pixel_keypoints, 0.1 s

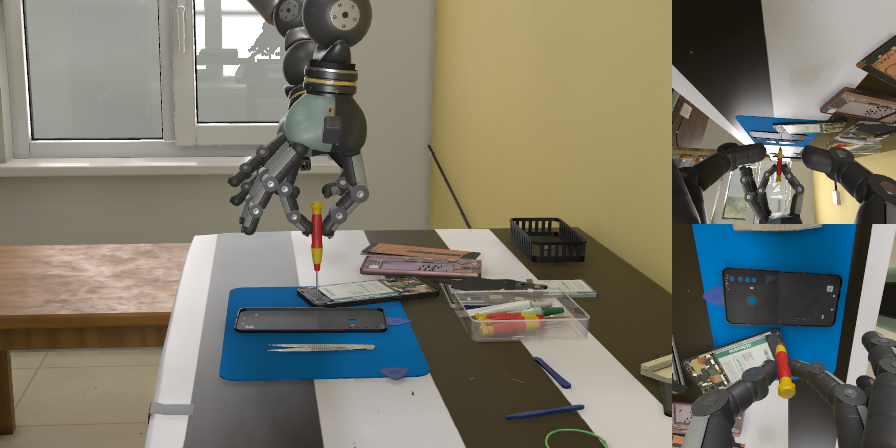R -22 -2 1126, -10 98 20, -98 -7 -16, 5, tips 0 -13 144, 23 78 145, 0 10 145, -23 78 145. L -34 -38 1349, 3 85 -53, 100 -1 5, 29, tips 0 24 129, 23 -102 129, 0 -23 131, -23 -103 129. Base. Camera 1051, 0 -97 -22

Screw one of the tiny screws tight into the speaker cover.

R491345494489502495473497504t500519490i500500500m500470482r500500500 L473353500492457500456457500t500500500i500501501m500500500r500500500 B500500500
